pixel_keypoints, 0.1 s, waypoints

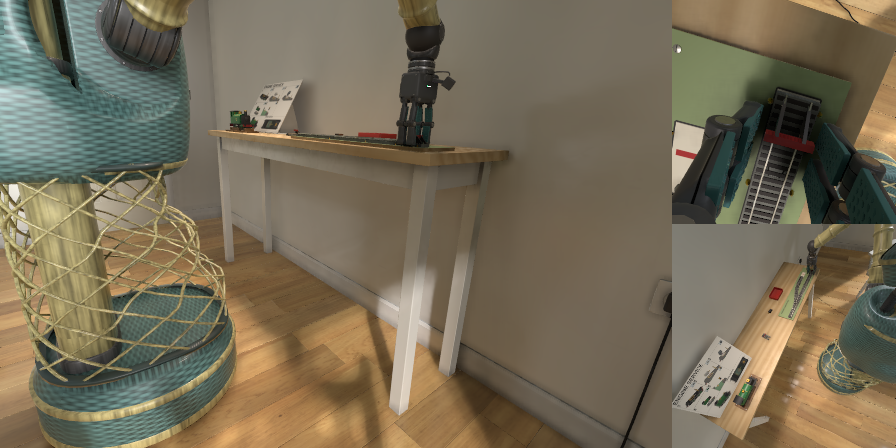R 198 -220 821, -4 96 29, -78 15 -60, 44. Base. Camera 855, 4 -96 -29

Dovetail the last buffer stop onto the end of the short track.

R582283496584361496568359496 B500500500
